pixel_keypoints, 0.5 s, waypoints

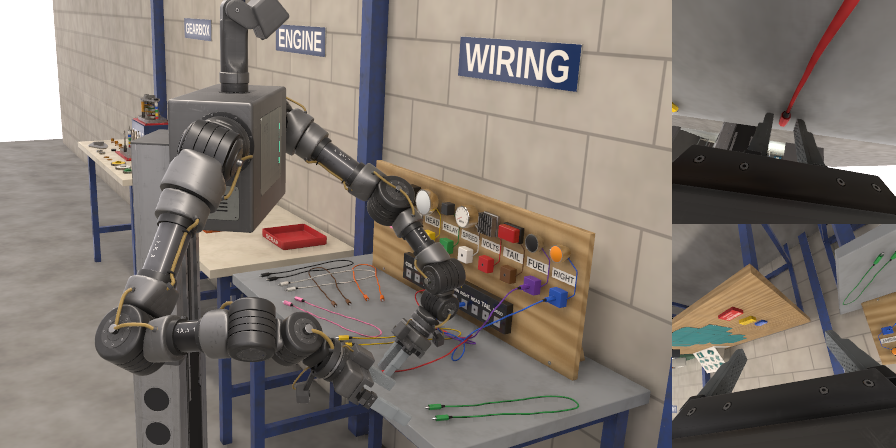R 99 298 1281, 80 53 27, -14 -27 95, 110. L 124 355 1863, -63 77 1, 30 27 -91, 30. Base. Camera 865, 3 -96 -27

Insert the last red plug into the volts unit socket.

R501709500 L580658501551716508547711493 B500500500
